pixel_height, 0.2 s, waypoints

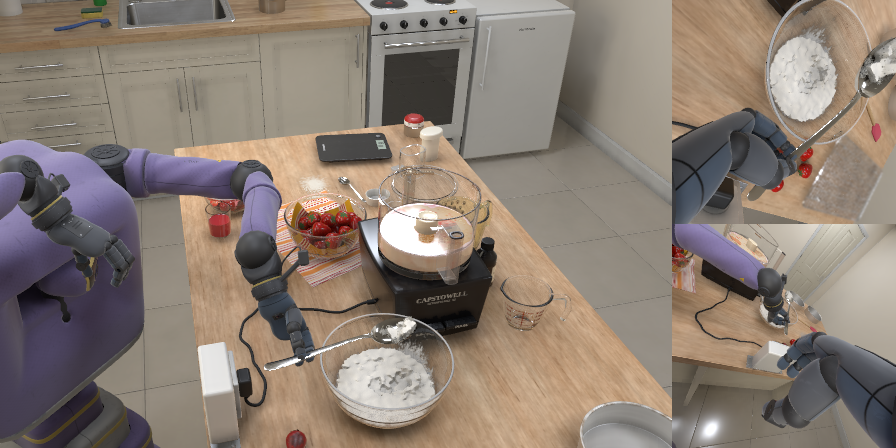R -387 688 884, 0 100 0, 96 0 -27, 44, tips 17 11 106, 26 70 106, 7 70 106. L -55 813 820, 24 18 -95, -28 -93 -25, 0, tips 17 -33 105, 26 -45 106, 7 -45 106. Camera 948, 0 55 83, 100 0 0

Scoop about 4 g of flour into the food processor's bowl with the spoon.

R102272261500500500499t500500500i500499500m500499500 L302344150500501499500t503478490i500515491m500508496
